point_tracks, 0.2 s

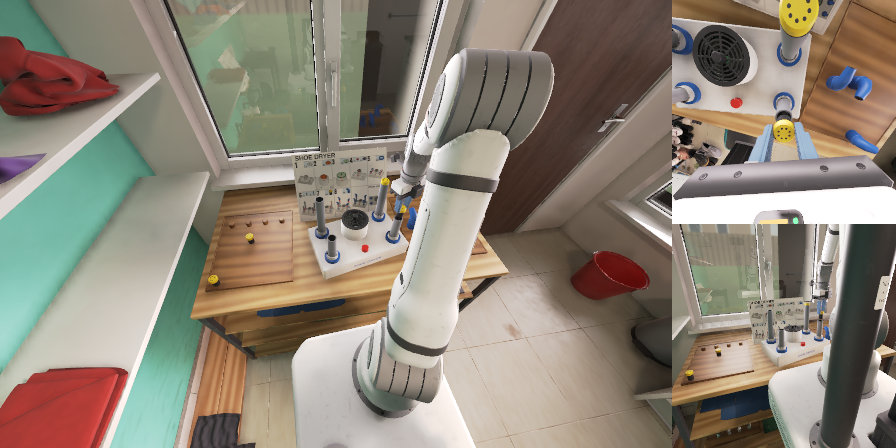R 229 -59 779, 0 66 75, 85 -39 35, 29. Base. Head -12 49. Camera 790, 0 -66 -75
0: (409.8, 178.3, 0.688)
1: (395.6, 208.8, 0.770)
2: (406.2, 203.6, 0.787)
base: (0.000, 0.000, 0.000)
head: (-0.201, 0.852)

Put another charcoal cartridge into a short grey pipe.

0: (409.1, 179.7, 0.692)
1: (396.2, 209.3, 0.776)
2: (404.5, 205.2, 0.789)
